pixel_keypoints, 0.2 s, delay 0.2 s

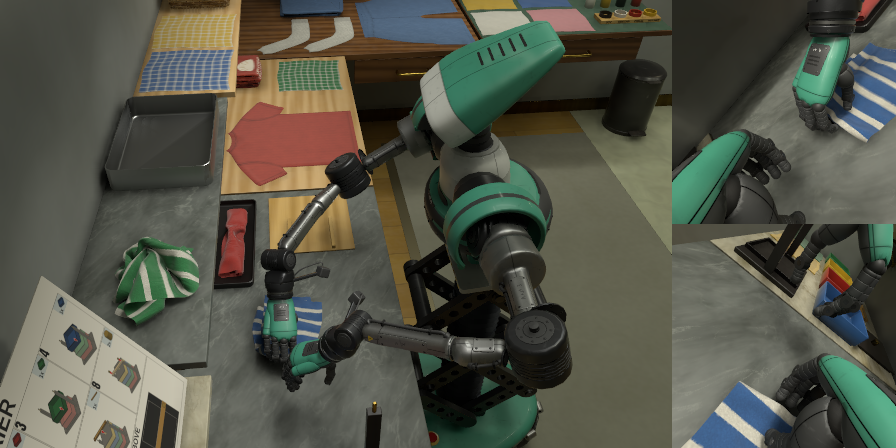R -108 297 1449, 1 76 65, 6 65 -76, 32, tips 15 23 125, 21 70 125, 4 70 125, -12 71 122, -27 73 109. L -47 323 1297, 9 75 65, 97 9 -24, 45, tips 15 -17 124, 21 -76 125, 4 -76 125, -13 -77 122, -28 -80 110. Base. Camera 1210, 0 -75 -66

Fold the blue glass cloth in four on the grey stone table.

R449625485453662488453692484t500498500i500501500m500502500r500502500l500502500 L470673500493730499461723500t500500500i500500500m500500500r500500500l500500500 B500500500
